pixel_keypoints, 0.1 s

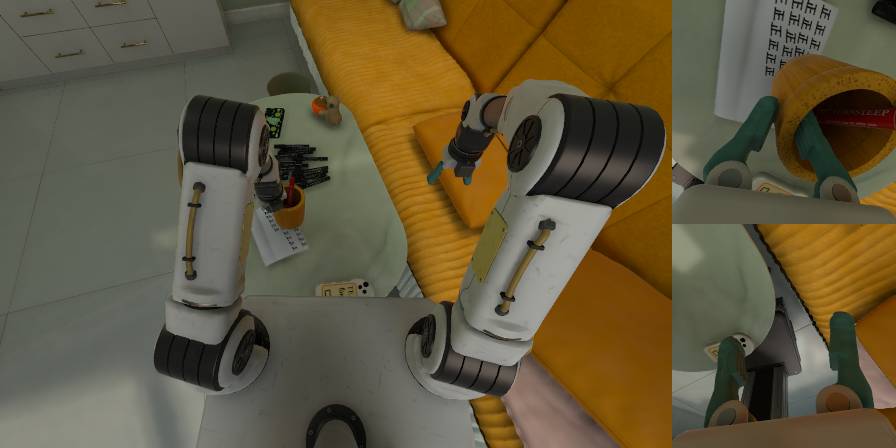R 273 -108 709, 0 49 87, 100 2 -1, 72. L -178 -52 848, -8 34 94, 88 -42 23, 10. Camera 1313, 0 -49 -87

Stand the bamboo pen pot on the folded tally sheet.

R631377500592431500630432500 L413453494424479493418483496
